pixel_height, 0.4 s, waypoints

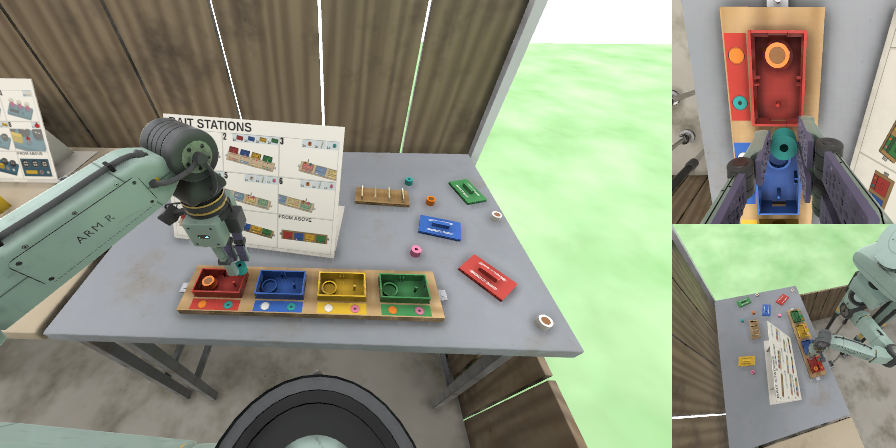R -201 427 313, 1 100 0, 4 0 100, 23. Base. Camera 524, 0 72 70, 100 0 0

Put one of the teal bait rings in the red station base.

R223269075500500501496 B500500500
